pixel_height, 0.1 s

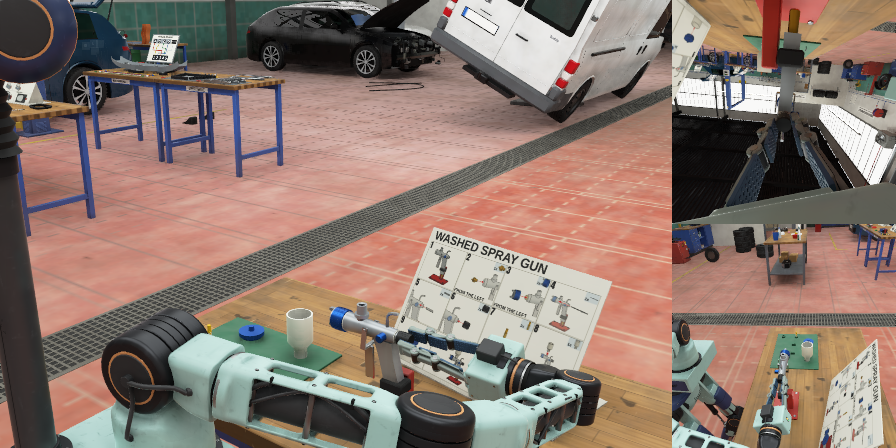R 134 569 1091, -79 -1 61, -58 35 -74, 24. Base. Camera 743, 0 31 95, 100 0 0

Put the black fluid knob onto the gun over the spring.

R415342174458499532476 B500500500
